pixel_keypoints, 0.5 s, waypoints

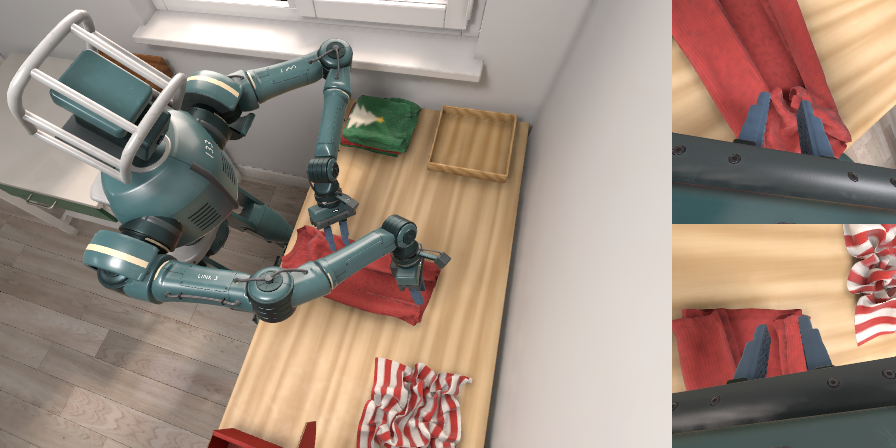R 207 172 959, 34 75 57, -26 66 -71, 32. L 8 51 1028, 19 87 46, -87 37 -34, 30. Base. Camera 1045, -14 -42 -89

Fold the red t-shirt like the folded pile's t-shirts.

R567580454580600476582633476 L500450484500513498520504488 B500500500
